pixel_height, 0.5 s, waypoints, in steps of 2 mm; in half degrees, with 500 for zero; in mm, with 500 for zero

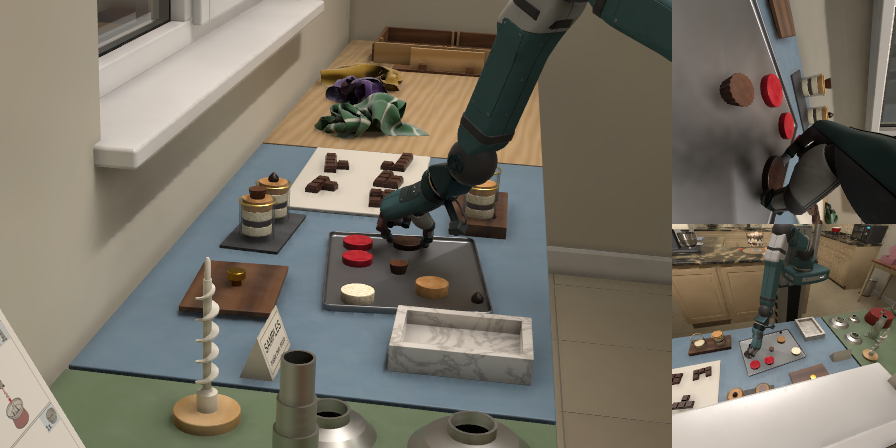R 146 641 1776, 15 82 56, -97 0 26, 28, tips 15 16 125, 15 74 125, 6 43 69. Camera 1439, 1 33 94, 100 -4 0

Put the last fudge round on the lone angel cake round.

R416192437500504500485t501505500i501494499m500500498
